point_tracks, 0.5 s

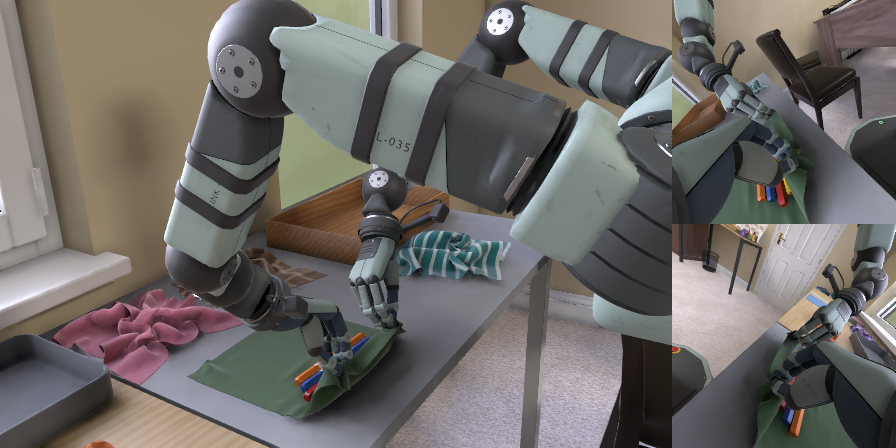R 77 135 894, 28 96 6, -58 22 -78, 0, tips 14 38 101, 19 47 104, 6 46 104, -9 36 47. L 2 177 784, 39 91 17, -52 36 -77, 0, tips 13 -36 102, 17 -48 104, 4 -46 104, -10 -44 102. Base. Camera 1223, -4 -94 -33
0: (365.8, 237.0, 0.887)
1: (393.0, 315.8, 0.902)
2: (385.7, 320.6, 0.886)
3: (0.014, 0.038, 0.101)
4: (0.019, 0.047, 0.104)
5: (0.006, 0.046, 0.104)
6: (-0.009, 0.036, 0.047)
10: (298.6, 279.0, 0.764)
11: (332.7, 369.8, 0.776)
12: (341.1, 361.1, 0.792)
13: (0.013, -0.036, 0.102)
14: (0.017, -0.048, 0.104)
15: (0.004, -0.046, 0.104)
16: (-0.010, -0.044, 0.102)
base: (0.000, 0.000, 0.000)

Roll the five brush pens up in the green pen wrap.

0: (344.9, 238.7, 0.909)
1: (385.2, 312.2, 0.908)
2: (377.8, 316.9, 0.893)
3: (0.015, 0.050, 0.096)
4: (0.018, 0.040, 0.101)
5: (0.005, 0.039, 0.100)
6: (-0.008, 0.036, 0.047)
10: (277.5, 280.2, 0.786)
11: (323.8, 365.7, 0.783)
12: (332.4, 357.3, 0.798)
13: (0.015, -0.051, 0.095)
14: (0.017, -0.037, 0.100)
15: (0.004, -0.044, 0.102)
